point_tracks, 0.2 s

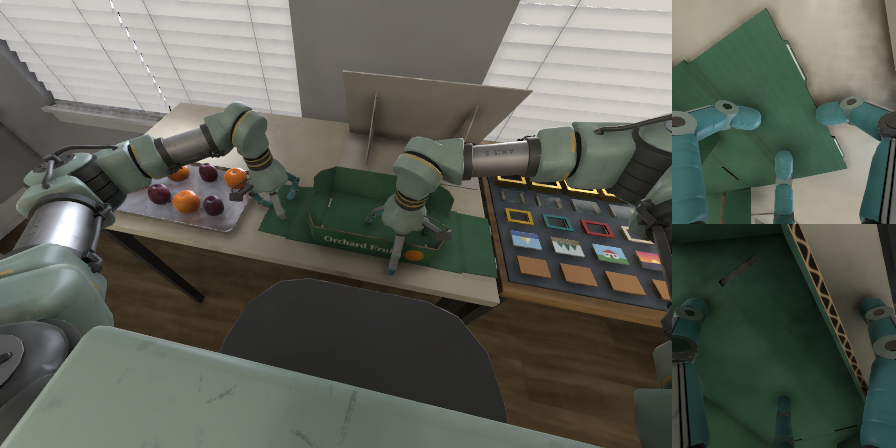R 144 39 607, 0 58 82, -96 23 -16, 142, tips 0 -83 147, 72 41 146, -71 41 146. L -146 -48 677, 16 61 78, -96 -8 26, 53, tips 0 40 134, 28 -16 133, -27 -16 132. Base. Head 12 54. Camera 525, 0 -59 -81
0: (405.0, 208.3, 0.509)
1: (423.8, 231.0, 0.620)
2: (362.6, 247.1, 0.594)
3: (0.000, -0.083, 0.147)
4: (0.072, 0.041, 0.146)
5: (-0.071, 0.041, 0.146)
10: (264.8, 171.8, 0.583)
11: (269.5, 204.7, 0.686)
12: (293.8, 206.3, 0.667)
13: (0.000, 0.040, 0.134)
14: (0.028, -0.016, 0.133)
15: (-0.027, -0.016, 0.132)
base: (0.000, 0.000, 0.000)
head: (0.205, 0.938)

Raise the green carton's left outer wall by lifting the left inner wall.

0: (402.9, 212.9, 0.527)
1: (419.8, 235.6, 0.637)
2: (363.4, 250.5, 0.610)
3: (0.000, -0.065, 0.152)
4: (0.057, 0.035, 0.151)
5: (-0.063, 0.031, 0.150)
10: (266.9, 173.4, 0.588)
11: (274.2, 206.4, 0.689)
12: (293.2, 207.6, 0.673)
13: (0.000, 0.027, 0.133)
14: (0.028, -0.015, 0.132)
15: (-0.027, -0.015, 0.132)
head: (0.204, 0.938)
